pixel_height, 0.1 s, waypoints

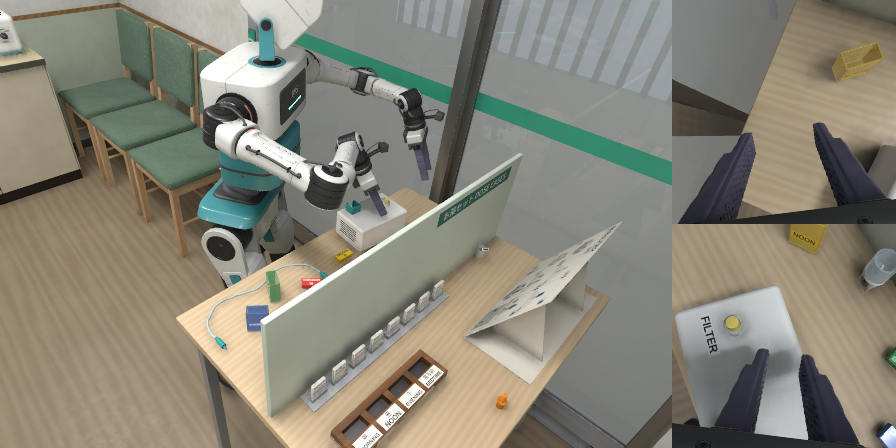R 184 846 1171, 44 89 10, 20 1 -98, 32. L 350 814 1350, 34 93 -10, -28 0 -96, 60. Base. Camera 972, 3 62 79, 100 -5 0

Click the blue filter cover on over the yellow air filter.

R371222118500530503500 L421177114501492501500 B501500500
